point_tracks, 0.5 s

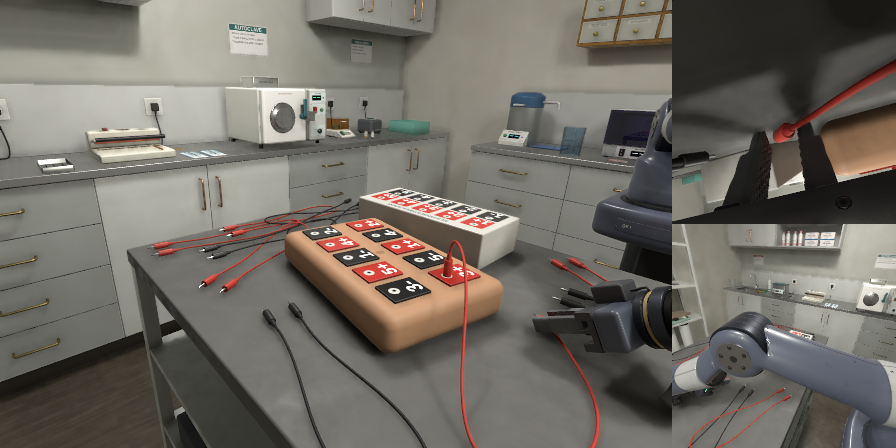R 303 137 537, -42 24 87, -87 15 -46, 24. Base. Camera 1170, 2 -94 -34
0: (646.8, 318.2, 0.432)
1: (559.4, 315.8, 0.548)
2: (540.2, 324.1, 0.527)
base: (0.000, 0.000, 0.000)

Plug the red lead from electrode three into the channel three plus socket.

0: (645.7, 318.8, 0.433)
1: (553.4, 319.0, 0.542)
2: (544.6, 322.9, 0.532)
